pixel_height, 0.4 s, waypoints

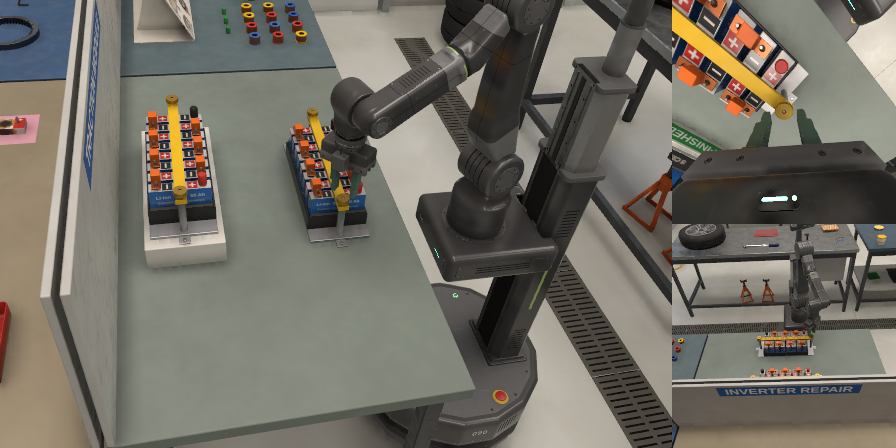R 95 928 1105, 0 100 0, 86 0 -52, 36. Base. Camera 1067, 6 68 73, 100 -8 0

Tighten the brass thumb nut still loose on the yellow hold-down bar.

R347157223500500500500 B500500500
